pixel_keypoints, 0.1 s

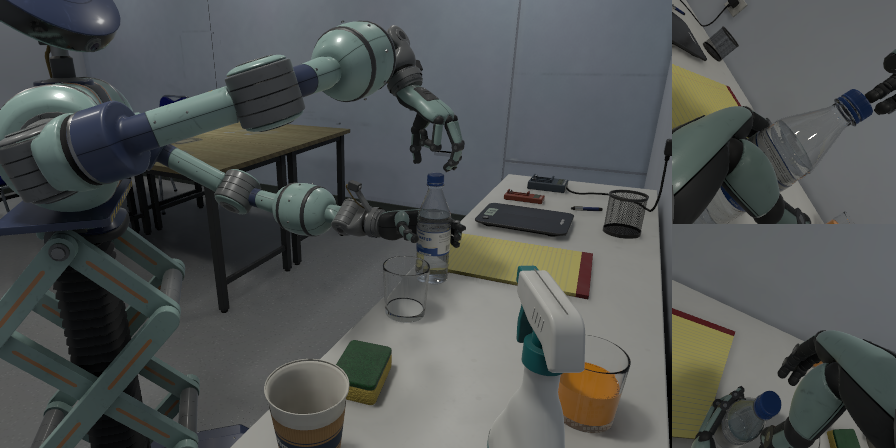R 181 -119 900, 2 93 35, 68 25 -69, 58, tips 15 10 124, 24 83 126, 6 83 125, -10 40 66. L 188 19 923, 33 32 -89, -94 14 -30, 80, tips 15 -1 124, 22 -101 125, 4 -92 126, -13 -93 122. Camera 451, -2 -94 -35

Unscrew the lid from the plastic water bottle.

R599304500581398504610409495t500500500i500501500m500500500r500500500 L569485500575519501619508499t500500500i500503501m500500500r500500500
